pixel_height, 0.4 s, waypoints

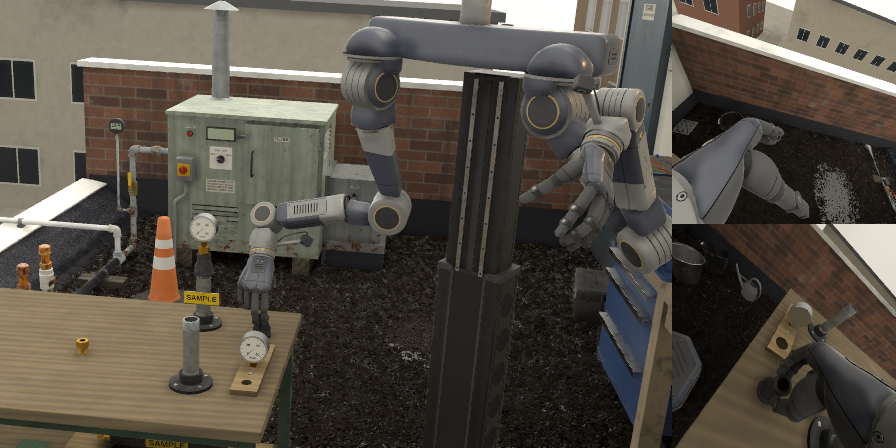R -133 755 1765, 0 100 0, -11 0 -99, 29, tips 15 25 125, 24 69 125, 7 69 126, -10 40 66, -21 39 60. L 332 314 1176, -75 66 -8, -27 -20 94, 96, tips 15 12 123, 21 -106 124, 4 -106 125, -13 -107 122, -28 -104 102. Base. Camera 803, 2 28 96, 100 -5 0

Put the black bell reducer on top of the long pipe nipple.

R261314050500499500479t504533487i498484495m499484493r500500498l500500498 L544214488 B500500500
